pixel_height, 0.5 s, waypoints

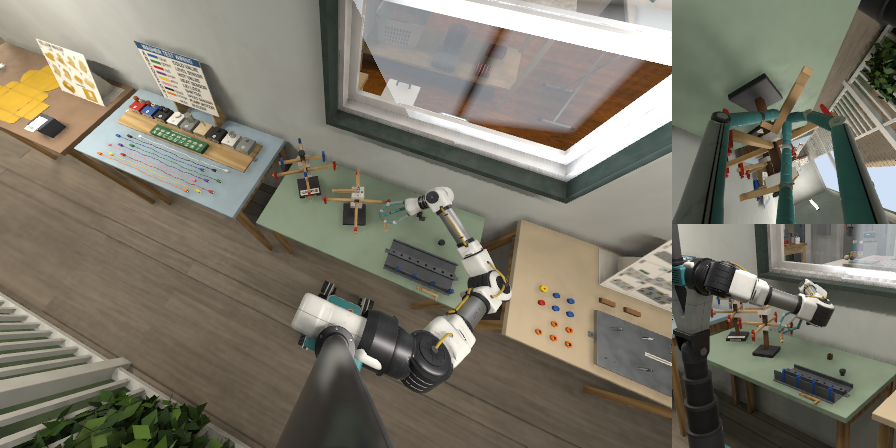R 220 1003 456, -69 72 3, -64 -59 -49, 6, tips 0 -14 197, 4 6 197, -2 7 197. Base. Camera 1178, 0 92 38, 100 0 0

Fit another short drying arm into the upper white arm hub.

R363203287456525574550t500536483i461474474m538472473 B500500500
